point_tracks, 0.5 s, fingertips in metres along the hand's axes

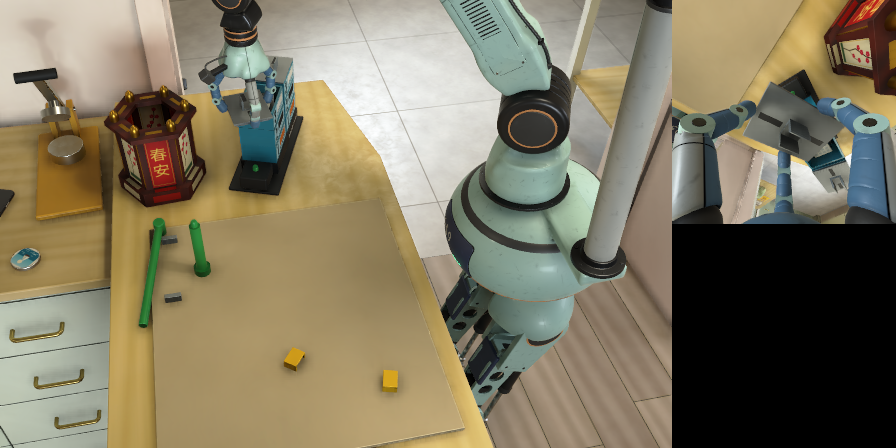R -168 -223 1396, 0 72 70, -33 -66 67, 80, tips 0 -43 146, 43 25 147, -43 25 147. Base. Camera 1046, 1 -71 -70
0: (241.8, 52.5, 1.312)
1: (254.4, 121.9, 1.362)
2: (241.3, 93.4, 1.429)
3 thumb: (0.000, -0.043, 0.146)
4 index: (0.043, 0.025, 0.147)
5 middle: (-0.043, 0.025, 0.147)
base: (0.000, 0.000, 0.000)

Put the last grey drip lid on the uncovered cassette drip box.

0: (243.1, 47.7, 1.325)
1: (252.4, 114.5, 1.381)
2: (245.4, 89.7, 1.439)
3 thumb: (0.000, -0.037, 0.145)
4 index: (0.022, 0.020, 0.144)
5 middle: (-0.022, 0.020, 0.143)
